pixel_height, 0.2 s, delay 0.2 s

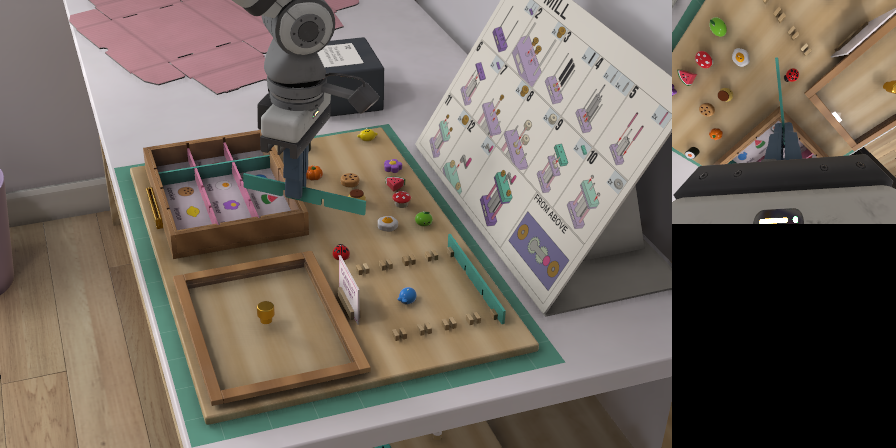R -57 707 1140, -4 100 1, -35 -1 -94, 2. Base. Camera 795, -1 56 83, 100 1 0

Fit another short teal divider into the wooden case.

R227159089501441504498 B500500500
